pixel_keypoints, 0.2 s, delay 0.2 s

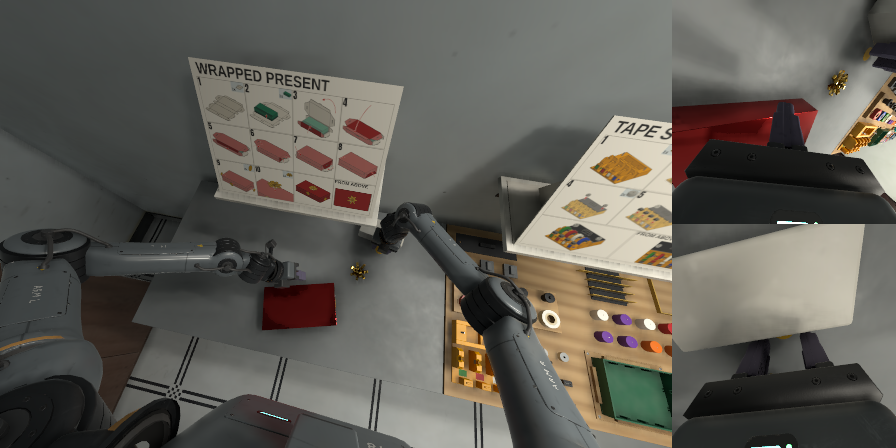R 175 92 892, 0 38 92, 92 35 -15, 43. L -118 178 794, 50 30 82, 87 -24 -44, 0. Base. Camera 890, 0 -38 -92

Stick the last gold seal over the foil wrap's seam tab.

R549520517 L440569500 B500500500
